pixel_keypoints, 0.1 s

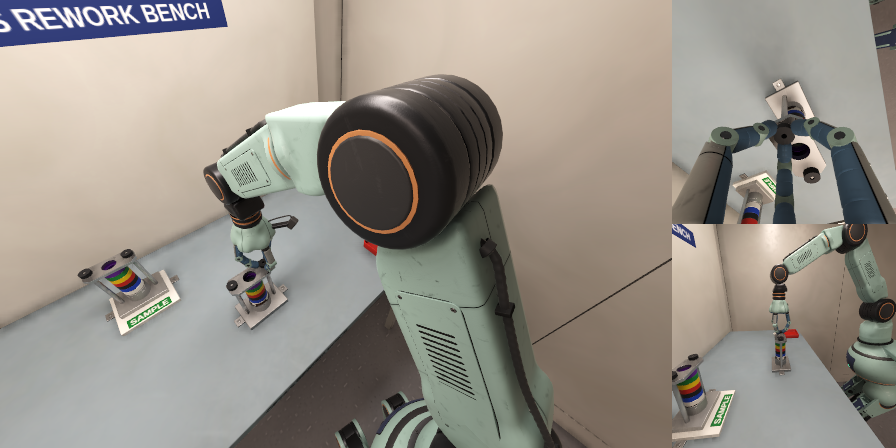R -185 96 607, -1 71 71, -23 69 -69, 19, tips 0 -17 146, 16 8 146, -14 9 146. Base. Camera 1515, 0 -71 -70

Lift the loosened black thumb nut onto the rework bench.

R415506497426549490427560507t500512494i486491492m514492492 B500500500
